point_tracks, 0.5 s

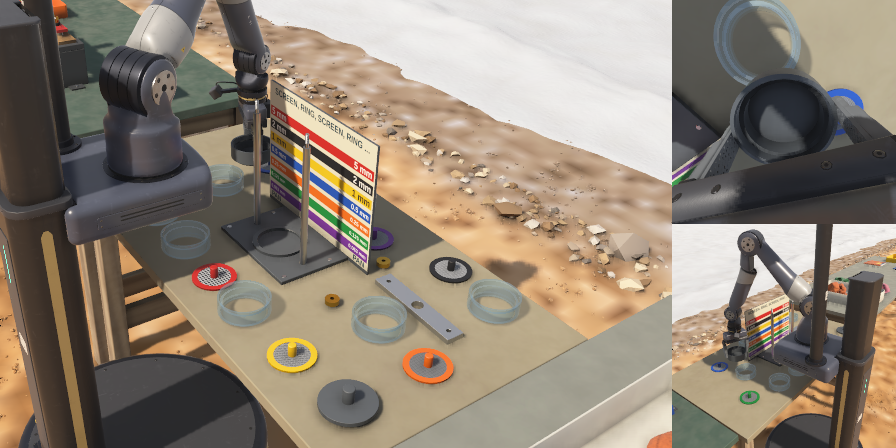R -200 -187 1925, -5 84 54, -28 -53 80, 103. Base. Camera 975, 5 -85 -53
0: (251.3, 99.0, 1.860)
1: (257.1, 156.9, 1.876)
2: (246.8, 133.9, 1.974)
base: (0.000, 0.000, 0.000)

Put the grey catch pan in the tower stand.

0: (251.1, 98.7, 1.860)
1: (256.5, 155.6, 1.879)
2: (247.1, 134.7, 1.969)
base: (-0.066, -0.028, 0.000)
